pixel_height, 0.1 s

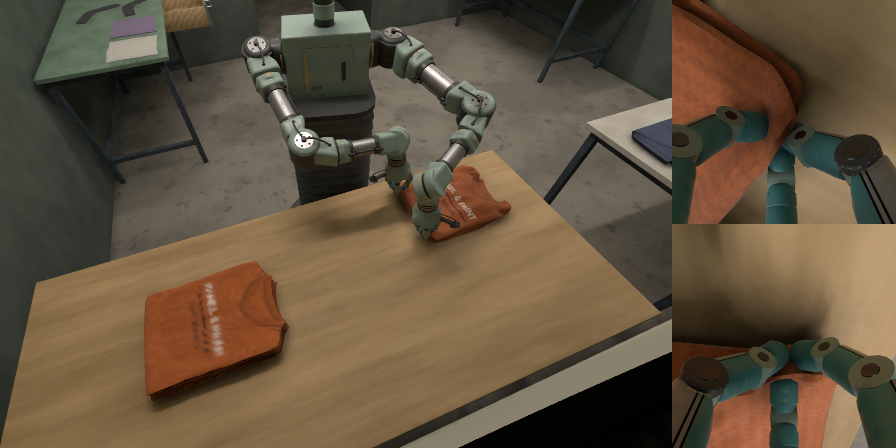R 206 864 815, 16 99 6, 14 -9 99, 5, tips 0 -5 147, 8 8 147, -12 7 142. L 272 865 623, 15 99 5, -13 7 -99, 2, tips 0 3 147, 15 -10 145, -5 -5 148. Base. Camera 893, -2 79 61, 100 2 0

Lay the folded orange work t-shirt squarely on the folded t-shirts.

R394187050503500494526t500530477i466478468m526485481 L422231049499500495536t500471478i468520474m536523463 B500500500
